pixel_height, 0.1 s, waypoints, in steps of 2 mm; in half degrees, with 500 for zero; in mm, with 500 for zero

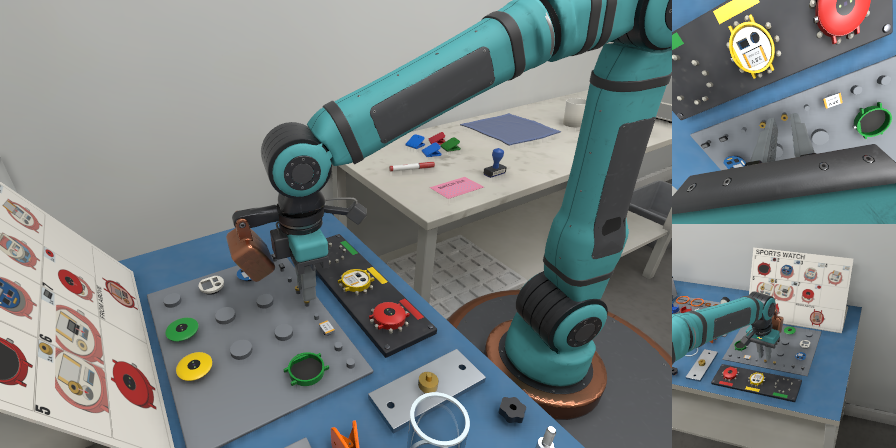R -62 457 542, 0 100 0, 34 0 -94, 20. Camera 1302, -2 53 85, 100 3 0

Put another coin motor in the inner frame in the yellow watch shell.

R305289419500486500500
